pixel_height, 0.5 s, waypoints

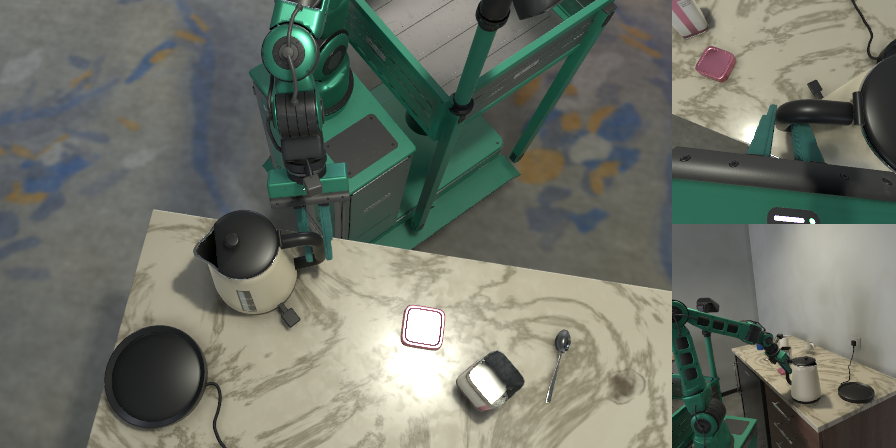R -25 1076 328, 10 83 -55, -99 7 -8, 23. Camera 1190, 0 94 33, 100 0 0

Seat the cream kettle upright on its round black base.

R310251164500500498477
